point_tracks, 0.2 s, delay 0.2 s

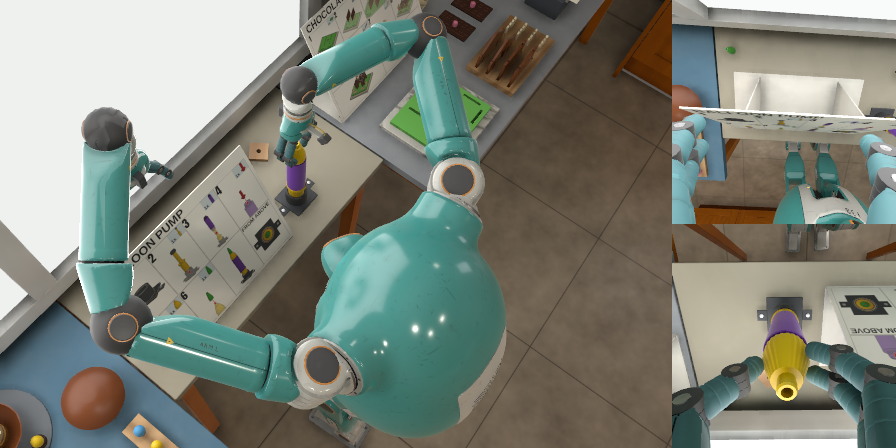R -88 -167 1449, -7 42 90, -57 73 -39, 35, tips 0 -26 145, 12 26 146, -12 26 146. L -367 -44 1204, -6 43 90, 60 -71 38, 126, tips 0 75 145, 12 -74 147, -12 -74 147. Base. Camera 1466, 6 -43 -90
0: (296.9, 118.2, 1.340)
1: (303.1, 140.5, 1.459)
2: (288.7, 157.0, 1.438)
3: (0.000, -0.026, 0.145)
4: (0.012, 0.026, 0.146)
5: (-0.012, 0.026, 0.146)
10: (123.9, 167.1, 1.096)
11: (166.0, 173.0, 1.232)
12: (110.3, 227.2, 1.176)
13: (0.000, 0.075, 0.145)
14: (0.012, -0.074, 0.147)
15: (-0.012, -0.074, 0.147)
base: (0.000, 0.000, 0.000)

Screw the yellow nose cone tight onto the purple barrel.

0: (296.1, 118.4, 1.340)
1: (292.7, 135.7, 1.463)
2: (297.6, 161.9, 1.435)
3: (0.000, -0.033, 0.145)
4: (0.012, 0.032, 0.146)
5: (-0.012, 0.033, 0.146)
10: (123.8, 167.0, 1.096)
11: (166.0, 173.0, 1.232)
12: (110.3, 227.2, 1.177)
